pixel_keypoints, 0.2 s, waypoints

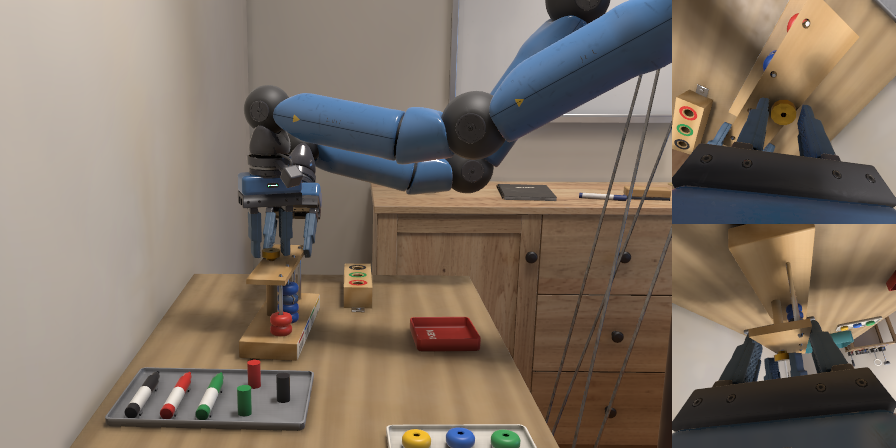R -84 41 1285, -8 85 -52, 99 2 -12, 58. L -106 39 1208, 0 97 23, -96 6 -29, 38. Base. Camera 1213, 0 -97 -22

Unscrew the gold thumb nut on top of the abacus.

R459448500432533499470534501 L433426500418533511451535489
